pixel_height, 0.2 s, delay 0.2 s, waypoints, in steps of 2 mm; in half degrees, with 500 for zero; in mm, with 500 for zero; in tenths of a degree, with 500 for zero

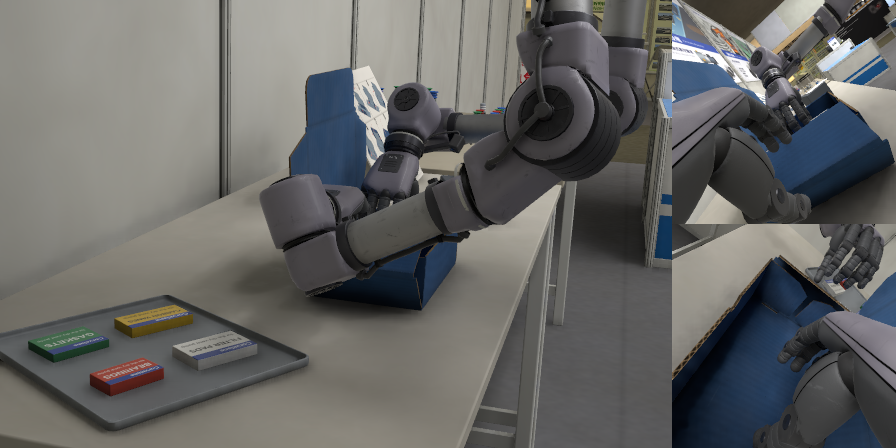R 108 368 1397, 0 100 0, -38 0 -92, 70, tips 15 4 124, 24 89 126, 5 89 125, -15 89 122, -37 89 109. L 32 328 1187, 16 81 57, -22 59 -77, 55, tips 15 -12 124, 24 -82 126, 5 -83 125, -14 -84 122, -36 -83 109. Base. Camera 1242, 1 24 97, 100 -3 0

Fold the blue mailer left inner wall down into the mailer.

R394269412500500501501t500500500i500500500m500500500r500500500l500500500 L357251452500500500503t500501500i500499500r500499500l500500501 B500499501
